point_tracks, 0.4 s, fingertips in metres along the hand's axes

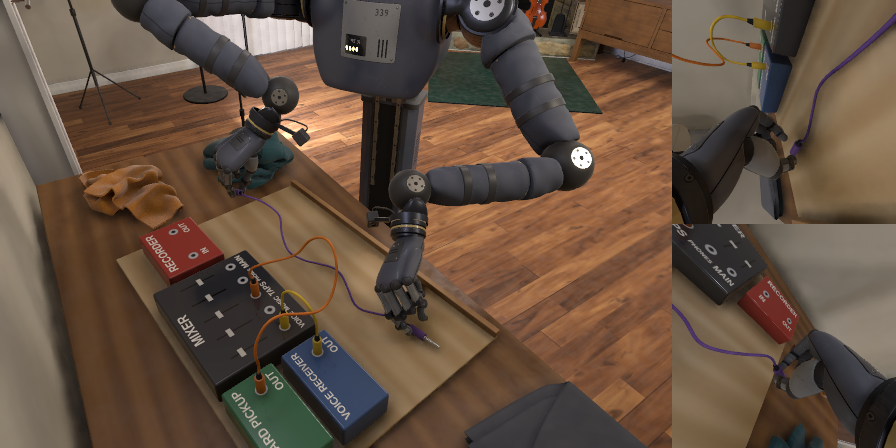R -211 -73 979, -16 67 73, -77 38 -52, 2, tips 13 34 124, 16 58 126, 7 45 63, -10 43 57, -22 42 51. L 130 161 766, 43 90 10, 70 -40 59, 14, tips 15 -27 124, 15 -68 126, 6 -44 74, -10 -41 66, -21 -39 59. Base. Camera 639, 0 -78 -62
0: (236.6, 144.5, 0.892)
1: (240.9, 187.3, 0.985)
2: (231.7, 190.8, 0.973)
3 thumb: (0.013, 0.034, 0.124)
4 index: (0.016, 0.058, 0.126)
5 middle: (0.007, 0.045, 0.063)
6 ring: (-0.010, 0.043, 0.057)
7 little: (-0.022, 0.042, 0.051)
10: (382.7, 255.4, 0.754)
11: (418.9, 314.0, 0.776)
12: (406.7, 324.7, 0.756)
13 thumb: (0.015, -0.027, 0.124)
14 index: (0.015, -0.068, 0.126)
15 middle: (0.006, -0.044, 0.074)
16 ring: (-0.010, -0.041, 0.066)
17 little: (-0.021, -0.039, 0.059)
base: (0.000, 0.000, 0.000)

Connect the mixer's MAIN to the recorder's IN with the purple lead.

0: (236.7, 144.5, 0.892)
1: (240.5, 187.4, 0.984)
2: (232.3, 190.6, 0.974)
3 thumb: (0.014, 0.044, 0.121)
4 index: (0.017, 0.048, 0.123)
6 ring: (-0.011, 0.043, 0.056)
7 little: (-0.021, 0.041, 0.051)
10: (382.3, 264.0, 0.764)
11: (417.9, 321.7, 0.787)
12: (405.8, 332.4, 0.766)
14 index: (0.015, -0.069, 0.126)
